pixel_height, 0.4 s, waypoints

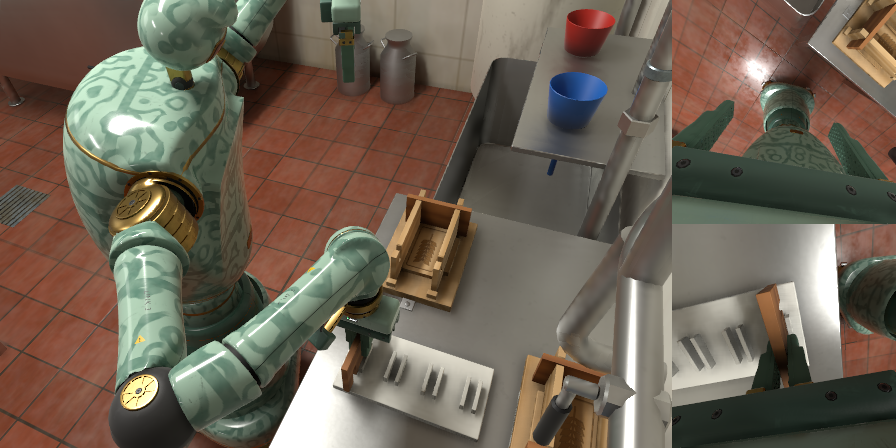R -3 707 415, 0 100 -1, -92 1 39, 9. L -3 459 873, 0 100 0, -2 0 -100, 110. Base. Camera 758, -4 72 70, 100 6 0

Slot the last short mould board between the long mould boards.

R359338069500500500491 L348058299 B500500500
